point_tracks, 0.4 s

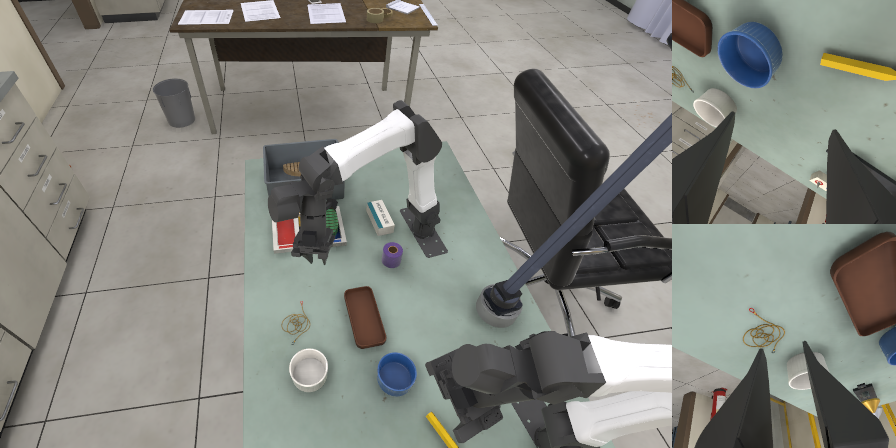R -43 87 958, 0 91 42, 99 7 -15, 30. L 218 302 724, -46 47 76, 35 88 -33, 75. Camera 897, 0 -66 -75
0: (316.5, 213.4, 0.909)
1: (307.4, 257.7, 0.962)
2: (327.5, 259.4, 0.955)
10: (504.3, 375.3, 0.634)
11: (465.1, 413.4, 0.708)
12: (442.0, 361.1, 0.740)

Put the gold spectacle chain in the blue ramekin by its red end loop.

0: (303.2, 236.8, 0.932)
1: (296.1, 280.2, 0.981)
2: (316.2, 278.8, 0.984)
